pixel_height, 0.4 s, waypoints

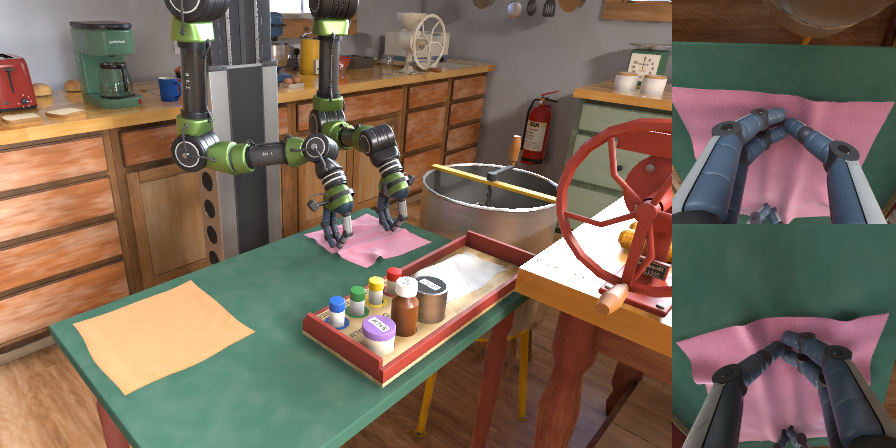R 15 564 1146, 1 100 0, -62 1 78, 0, tips 0 -8 146, 12 6 147, -12 4 147. L 162 566 1255, 0 100 0, 64 0 -77, 0, tips 0 8 144, 12 -7 145, -12 -3 145. Base. Camera 582, 1 41 91, 100 -2 0

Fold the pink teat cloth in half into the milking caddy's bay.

R337239023500500500524t500485499i500517499m500519498 L390222024500500500533t500519501i500479501m500475500 B500500500
